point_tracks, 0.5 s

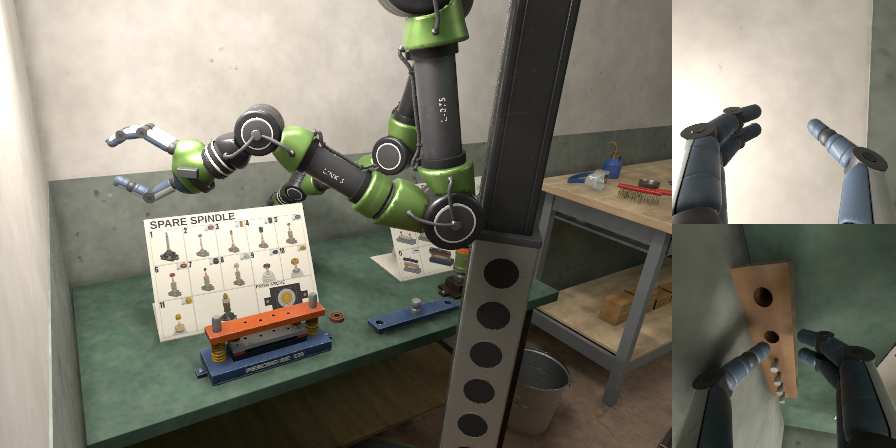R -218 41 1583, -32 87 38, 49 50 -72, 30, tips 0 -24 145, 12 23 147, -12 23 147. L -349 -102 774, -100 -8 -4, -9 93 36, 50, tips 0 35 145, 12 -33 146, -12 -33 147. Base. Camera 1489, 4 -93 -37
0: (279.3, 203.6, 1.538)
1: (266.6, 231.6, 1.601)
2: (272.4, 239.3, 1.566)
3: (0.000, -0.024, 0.145)
4: (0.012, 0.023, 0.147)
5: (-0.012, 0.023, 0.147)
10: (194.9, 166.2, 0.779)
11: (122.2, 180.8, 0.787)
12: (118.9, 138.7, 0.761)
13: (0.000, 0.035, 0.145)
14: (0.012, -0.033, 0.146)
15: (-0.012, -0.033, 0.147)
base: (0.000, 0.000, 0.000)

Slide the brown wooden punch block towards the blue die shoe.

0: (277.2, 213.3, 1.544)
1: (264.8, 240.9, 1.608)
2: (270.7, 248.7, 1.573)
10: (194.9, 166.2, 0.779)
11: (122.2, 180.9, 0.787)
12: (118.9, 138.6, 0.761)
15: (-0.012, -0.033, 0.146)
